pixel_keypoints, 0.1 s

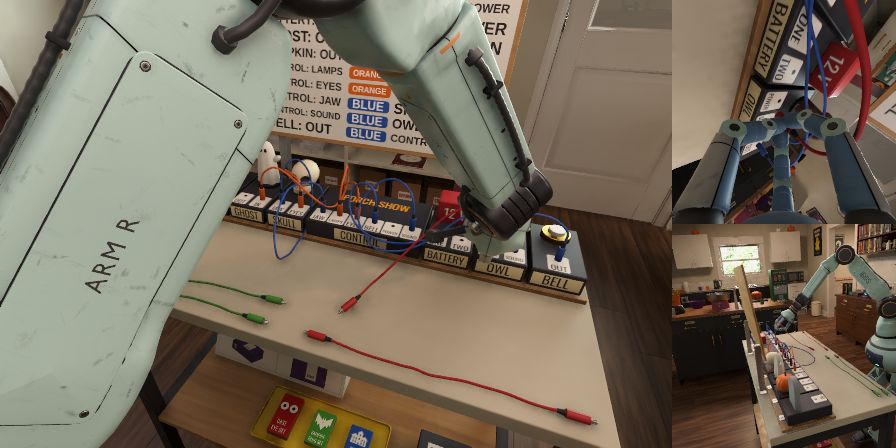R 268 20 662, 33 20 92, 32 -94 9, 1, tips 0 -5 141, 10 2 143, -10 2 143. Base. Camera 491, 0 -83 -56

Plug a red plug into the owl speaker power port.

R657495531652521527655509526t500508496i481492488m519493488 B500500500
